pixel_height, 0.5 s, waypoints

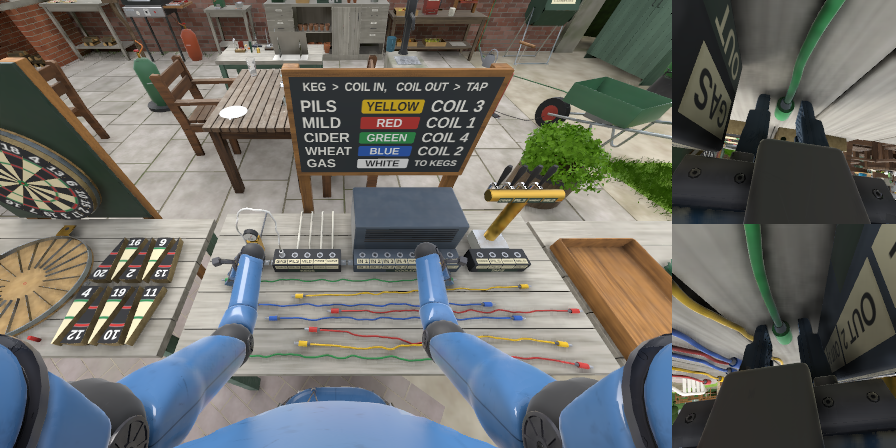R 437 858 434, 60 80 0, 0 1 100, 29. L -412 858 431, -60 80 0, 1 0 -100, 29. Base. Head 0 50. Camera 877, 0 77 64, 100 0 0

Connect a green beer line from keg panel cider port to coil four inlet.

R447277019500500500471 L230278019500500500471 B500500500 E500500
